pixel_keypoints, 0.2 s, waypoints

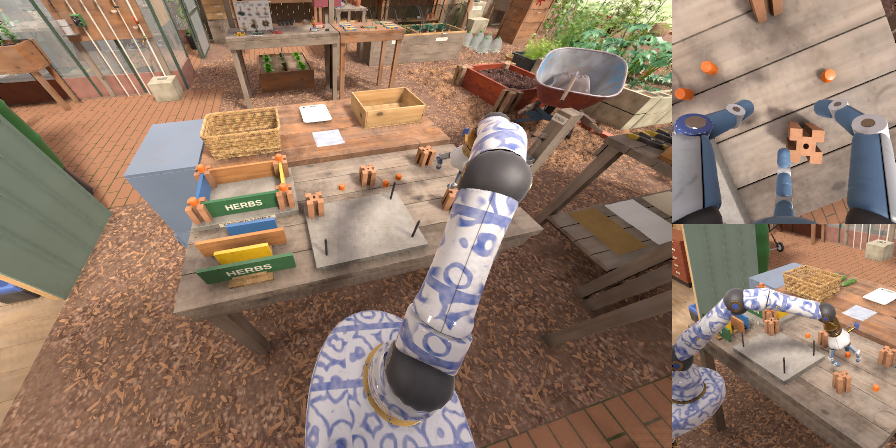R 421 -186 821, 7 25 97, 79 58 -20, 77, tips 0 -47 146, 40 23 147, -41 23 147. Base. Camera 642, 0 -64 -77

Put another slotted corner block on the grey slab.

R629397500600412501627435498t500500500i500500500m501500499 B509445539
